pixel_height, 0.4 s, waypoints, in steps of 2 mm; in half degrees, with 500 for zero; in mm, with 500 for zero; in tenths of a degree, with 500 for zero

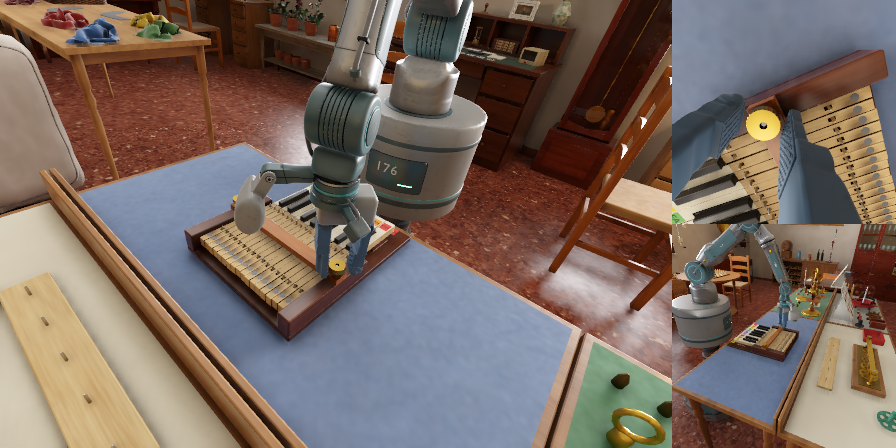R 23 395 403, 0 100 0, -99 0 -15, 36. Base. Camera 1196, 6 60 80, 100 -10 0

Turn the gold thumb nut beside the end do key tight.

R332271401500385501500 B500500500
